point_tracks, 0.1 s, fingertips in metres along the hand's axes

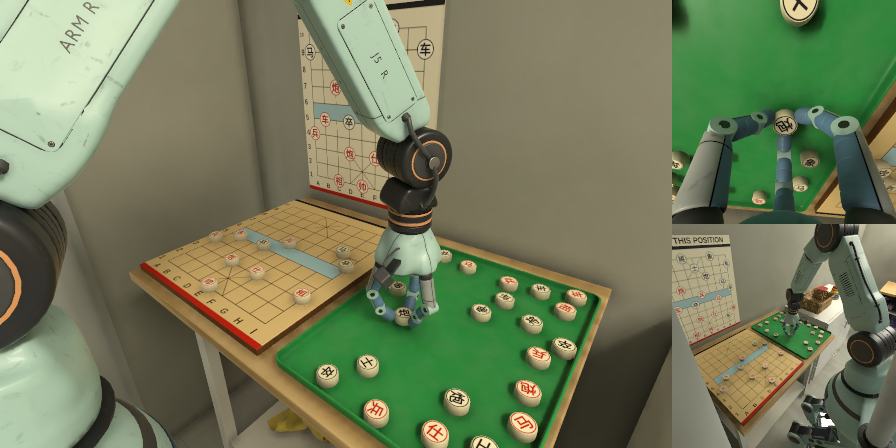R 108 137 595, 4 90 43, -51 -35 79, 26, tips 0 -20 146, 19 11 146, -17 10 147. Base. Camera 413, -4 -90 -43
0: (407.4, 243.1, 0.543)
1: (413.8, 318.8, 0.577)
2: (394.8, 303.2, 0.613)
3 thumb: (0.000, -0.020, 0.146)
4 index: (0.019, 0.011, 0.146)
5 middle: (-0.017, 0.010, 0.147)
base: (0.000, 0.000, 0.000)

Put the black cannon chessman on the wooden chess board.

0: (407.8, 234.3, 0.537)
1: (411.0, 308.7, 0.577)
2: (398.0, 298.4, 0.601)
3 thumb: (0.000, -0.015, 0.144)
4 index: (0.014, 0.009, 0.144)
5 middle: (-0.011, 0.007, 0.144)
